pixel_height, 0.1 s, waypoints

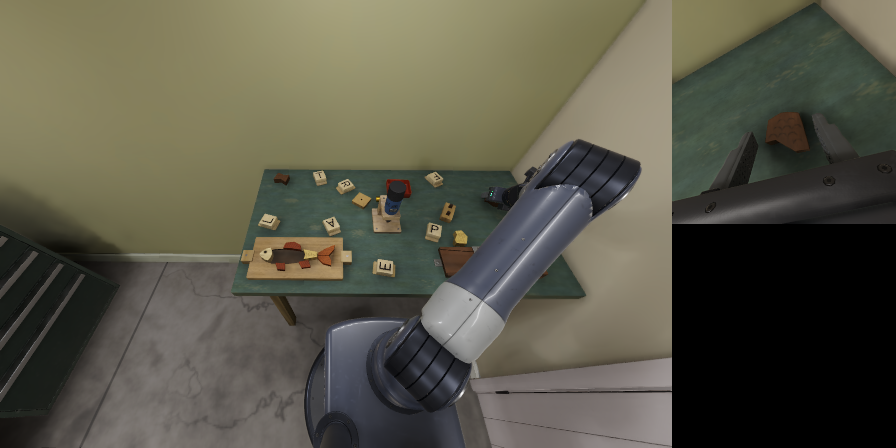R 577 643 580, 18 74 65, 96 0 -27, 63. Base. Camera 673, 0 81 58, 100 0 0

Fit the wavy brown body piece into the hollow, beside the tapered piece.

R494197031499499500466 B500500500
